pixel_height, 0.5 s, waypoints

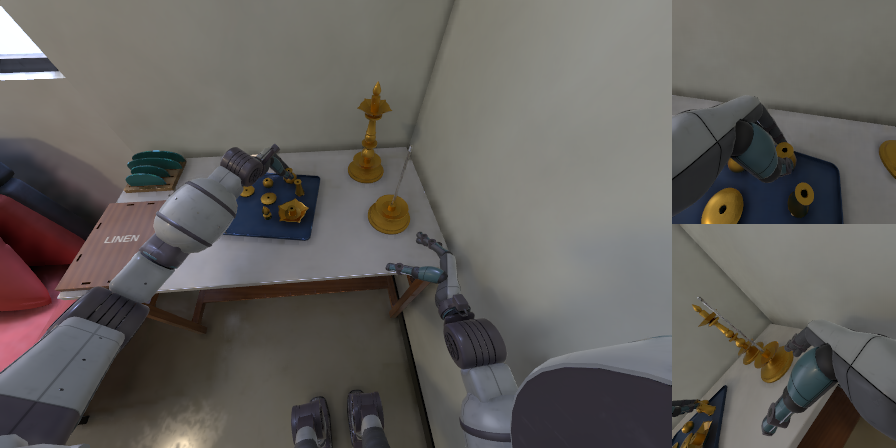R 201 560 290, -66 35 66, 73 8 68, 119, tips 21 -14 152, 30 130 154, 6 130 155. L -182 588 644, 51 82 26, 46 -1 -89, 8, tips 20 -38 153, 23 -78 155, 9 -54 85. Camera 649, 0 82 57, 100 0 0

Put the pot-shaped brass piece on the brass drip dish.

R407251090t500500500i500500500m500500500 L288154150500504500492t504487497i502514496m500500495
